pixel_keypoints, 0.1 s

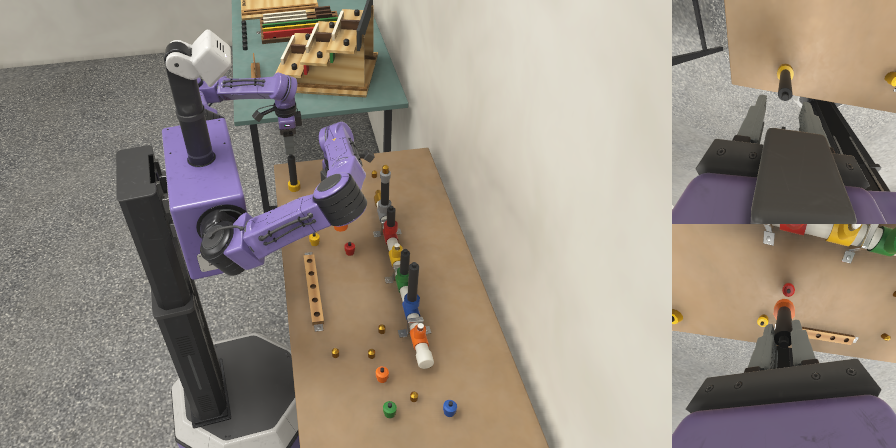R 10 -66 1719, 4 72 69, 48 60 -65, 23. L -149 -251 1966, 4 72 69, 13 68 -72, 48. Base. Camera 2146, -4 -72 -69

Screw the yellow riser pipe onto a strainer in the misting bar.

R514421460512471457517476466 L449335501454392500452373501 B500500500
